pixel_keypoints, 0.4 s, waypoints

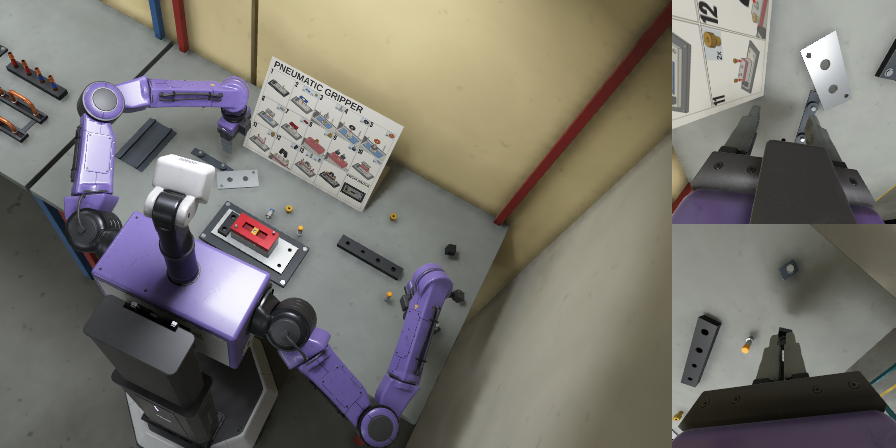R 195 232 1548, -13 46 88, 21 88 -43, 9. L -295 -246 1737, -13 45 88, -49 74 -45, 66. Base. Camera 1547, 13 -45 -88

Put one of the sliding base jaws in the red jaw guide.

R538530512530554510531564512 L398336500 B500500500
